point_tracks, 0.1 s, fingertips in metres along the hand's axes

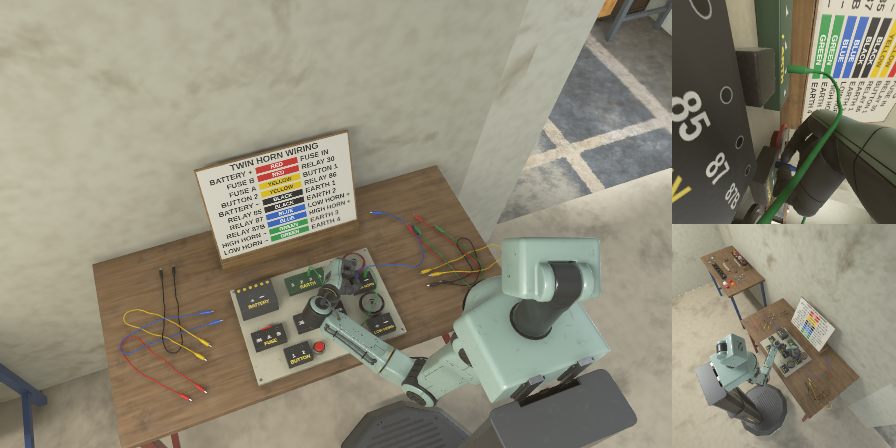R 67 166 1723, 76 5 65, -36 -80 48, 0, tips 21 42 129, 24 67 133, 8 55 75, -14 52 67. Base. Camera 1574, 3 -56 -83
0: (327.0, 276.2, 1.645)
1: (357.4, 278.4, 1.719)
2: (355.0, 273.0, 1.728)
3 thumb: (0.021, 0.042, 0.129)
4 index: (0.024, 0.067, 0.133)
5 middle: (0.008, 0.055, 0.075)
6 ring: (-0.014, 0.052, 0.067)
base: (0.000, 0.000, 0.000)

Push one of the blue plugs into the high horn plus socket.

0: (327.1, 276.3, 1.645)
1: (357.7, 279.2, 1.717)
2: (354.8, 272.5, 1.729)
3 thumb: (0.020, 0.038, 0.129)
4 index: (0.024, 0.073, 0.133)
5 middle: (0.008, 0.054, 0.077)
6 ring: (-0.014, 0.051, 0.069)
